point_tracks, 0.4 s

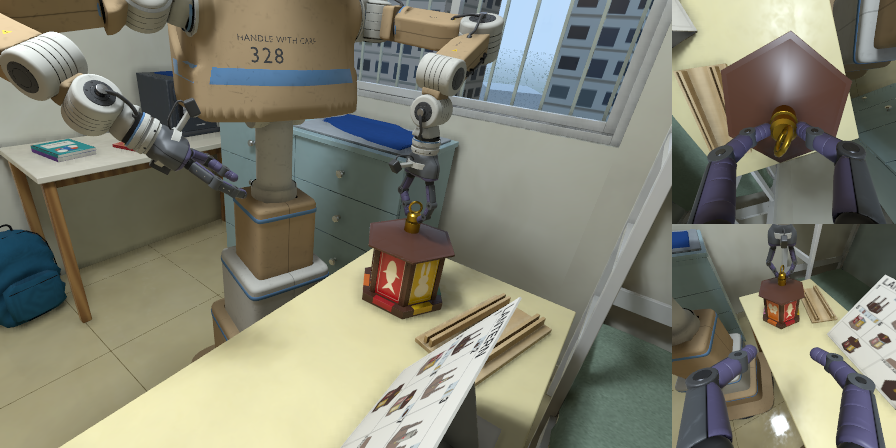R -180 -72 684, 71 41 56, 38 45 -81, 62, tips 0 -40 146, 0 39 147. L 183 -24 898, -6 89 45, -50 -42 76, 25, tips 0 21 145, 0 -21 146. Base. Camera 597, 7 -89 -45
0: (168.7, 147.2, 0.617)
1: (229.8, 174.7, 0.718)
2: (237.5, 191.4, 0.651)
3: (0.000, -0.040, 0.146)
4: (0.000, 0.039, 0.147)
10: (421.7, 163.3, 0.844)
11: (407.3, 209.0, 0.915)
12: (419.9, 216.6, 0.882)
13: (0.000, 0.021, 0.145)
14: (0.000, -0.021, 0.146)
base: (0.000, 0.000, 0.000)

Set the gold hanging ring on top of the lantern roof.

0: (168.9, 147.0, 0.617)
1: (229.8, 174.5, 0.718)
2: (237.7, 191.4, 0.651)
4: (0.000, 0.040, 0.147)
10: (421.5, 164.2, 0.845)
11: (412.5, 210.8, 0.913)
12: (413.9, 216.3, 0.886)
13: (0.000, 0.010, 0.142)
14: (0.000, -0.006, 0.141)
